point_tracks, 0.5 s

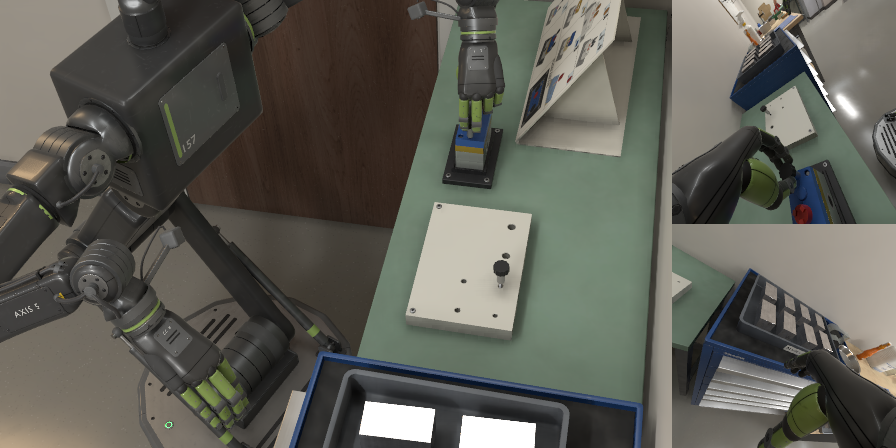R -173 217 1306, 10 66 74, 82 37 -44, 96, tips 15 -12 123, 21 106 124, 4 106 125, -13 107 122, -28 104 102. L 234 -185 1705, 10 66 74, 6 -75 66, 16, tips 16 -32 123, 24 -63 125, 5 -64 125, -10 -43 56, -22 -42 51. Base. Camera 1302, -10 -66 -74
0: (187.0, 333.6, 1.217)
1: (173.3, 366.4, 1.331)
2: (239.5, 405.0, 1.281)
3: (0.015, -0.012, 0.123)
4: (0.021, 0.106, 0.124)
5: (0.004, 0.106, 0.125)
6: (-0.013, 0.107, 0.122)
7: (-0.028, 0.104, 0.102)
10: (469.2, 63.0, 1.616)
11: (468.8, 110.1, 1.717)
12: (469.3, 124.1, 1.693)
13: (0.016, -0.032, 0.123)
14: (0.024, -0.063, 0.125)
15: (0.005, -0.064, 0.125)
16: (-0.010, -0.043, 0.056)
17: (-0.022, -0.042, 0.051)
base: (0.000, 0.000, 0.000)

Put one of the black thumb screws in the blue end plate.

0: (187.7, 333.9, 1.217)
1: (173.9, 366.7, 1.331)
2: (240.2, 405.4, 1.281)
10: (470.7, 64.8, 1.616)
11: (475.7, 116.8, 1.707)
12: (464.8, 120.9, 1.702)
13: (0.018, -0.062, 0.110)
14: (0.021, -0.047, 0.119)
15: (0.005, -0.049, 0.119)
17: (-0.021, -0.041, 0.052)
